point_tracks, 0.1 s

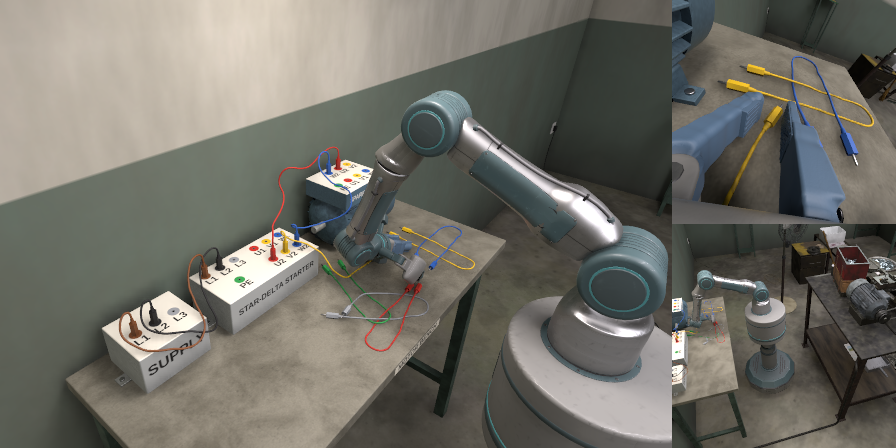R 198 62 1294, 62 3 78, 73 35 -59, 27. Base. Camera 731, 4 -86 -52
0: (381.6, 245.0, 1.200)
1: (397.9, 241.7, 1.308)
2: (411.3, 247.9, 1.280)
base: (0.000, 0.000, 0.000)

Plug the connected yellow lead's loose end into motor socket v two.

0: (381.7, 246.4, 1.201)
1: (397.9, 242.2, 1.309)
2: (411.3, 248.7, 1.282)
